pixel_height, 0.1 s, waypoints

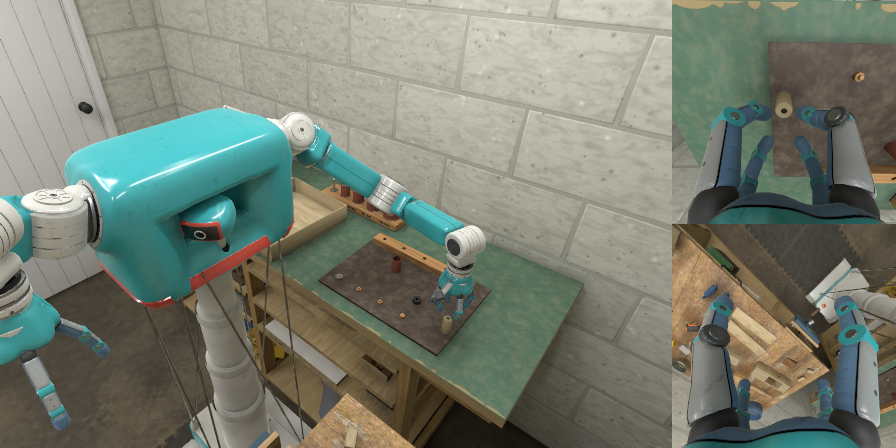R -369 447 302, -5 100 -7, 68 9 73, 126, tips 0 -73 123, 72 0 123, 0 72 123, -72 0 123. L 293 800 755, 0 100 0, -100 0 -7, 39, tips 0 27 123, 27 0 123, 0 -26 123, -27 0 123. Base. Camera 901, -1 58 82, 100 1 0

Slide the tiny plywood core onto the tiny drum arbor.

R039381454501500500500 L450310089500500500501t500500500i500500500m500500500r500500500 B501500500
